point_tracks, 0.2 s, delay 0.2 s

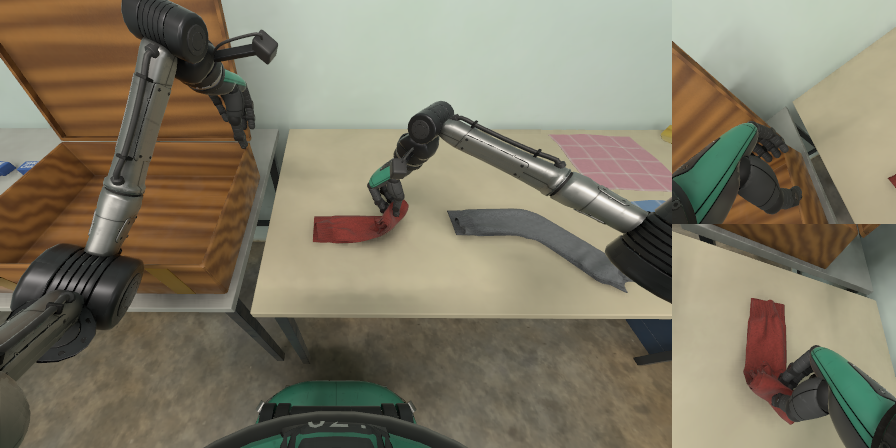R 129 -31 581, 32 74 60, -78 -16 61, 5, tips 16 35 125, 21 55 127, 4 55 125, -13 48 122, -28 49 109. L -181 -185 497, -1 61 79, 6 79 -61, 51, tips 15 -14 124, 21 -79 125, 4 -80 125, -12 -80 121, -27 -82 109. Base. Head 0 45. Camera 1286, 0 -61 -79
0: (379.4, 164.8, 0.510)
1: (395.0, 210.3, 0.574)
2: (385.4, 209.0, 0.589)
3: (0.016, 0.035, 0.125)
4: (0.021, 0.055, 0.127)
5: (0.004, 0.055, 0.125)
6: (-0.013, 0.048, 0.122)
7: (-0.028, 0.049, 0.109)
10: (223.7, 63.8, 0.402)
11: (241.6, 141.2, 0.475)
12: (247.4, 121.4, 0.519)
13: (0.015, -0.014, 0.124)
14: (0.021, -0.079, 0.125)
15: (0.004, -0.080, 0.125)
16: (-0.012, -0.080, 0.121)
17: (-0.027, -0.082, 0.109)
base: (0.000, 0.000, 0.000)
head: (0.001, 0.786)

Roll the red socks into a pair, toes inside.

0: (364.4, 165.7, 0.511)
1: (388.4, 208.3, 0.571)
2: (380.7, 208.6, 0.584)
3: (0.022, 0.083, 0.097)
4: (0.019, 0.027, 0.113)
5: (0.005, 0.041, 0.118)
10: (223.6, 63.9, 0.402)
11: (241.6, 141.2, 0.476)
12: (247.3, 121.5, 0.519)
14: (0.021, -0.080, 0.125)
15: (0.004, -0.081, 0.125)
16: (-0.013, -0.080, 0.121)
